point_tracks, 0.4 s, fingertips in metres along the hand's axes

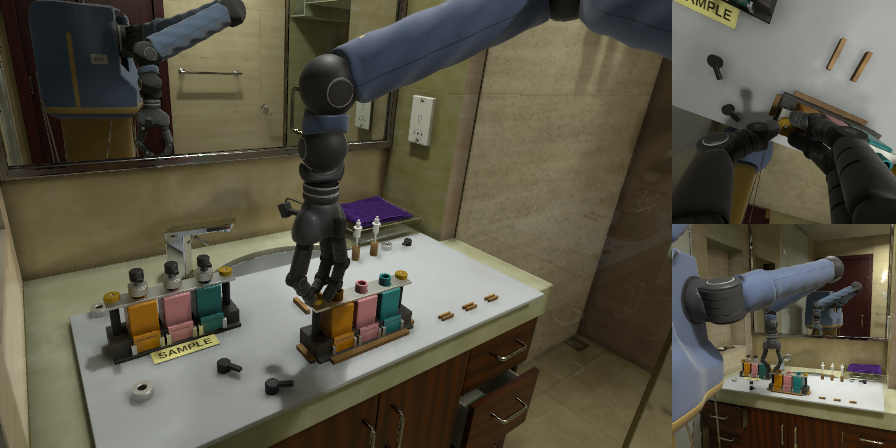R -36 123 785, -6 93 37, 59 -27 76, 10, tips 0 -17 174, 15 16 177, -15 16 176. Base. Camera 1348, 6 -93 -37
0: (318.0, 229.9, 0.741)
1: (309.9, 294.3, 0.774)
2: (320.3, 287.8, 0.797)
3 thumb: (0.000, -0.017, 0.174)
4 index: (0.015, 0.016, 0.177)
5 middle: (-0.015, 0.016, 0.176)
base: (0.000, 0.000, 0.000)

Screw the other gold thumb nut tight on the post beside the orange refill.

0: (317.8, 230.1, 0.744)
1: (309.5, 291.3, 0.786)
2: (320.4, 290.7, 0.790)
3 thumb: (0.000, -0.011, 0.173)
4 index: (0.015, 0.011, 0.175)
5 middle: (-0.015, 0.012, 0.176)
